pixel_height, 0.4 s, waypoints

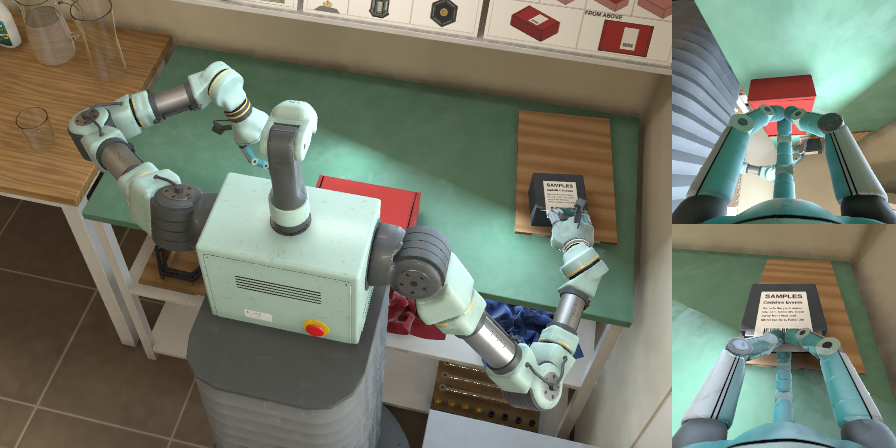R 504 1461 1165, 7 39 92, 85 46 -26, 4, tips 0 -8 147, 9 5 147, -10 6 147. L -164 1376 1264, 41 91 -10, -15 18 97, 0, tips 0 8 146, 7 -3 147, -6 -3 147. Base. Camera 1553, -1 79 62, 100 1 0

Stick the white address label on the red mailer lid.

R563214092500500500512t500525483i470482473m530483474 L273160177500500500501t500497498i495503497m505503497 B500500500
